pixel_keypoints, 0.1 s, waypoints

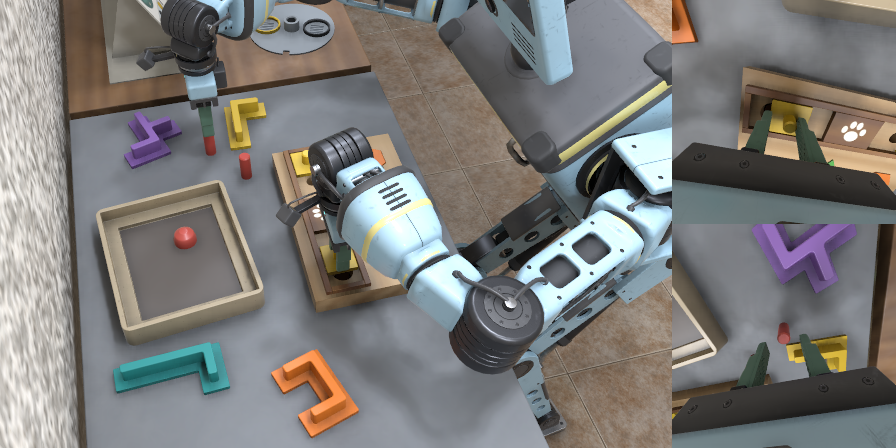R -233 -186 1418, 0 66 75, -24 -73 64, 44. L 5 46 1246, -1 65 76, -24 -74 63, 34. Base. Camera 1022, 0 -66 -75

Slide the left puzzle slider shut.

R361263499372360500368326500 L507480488503539488511574490 B500500500
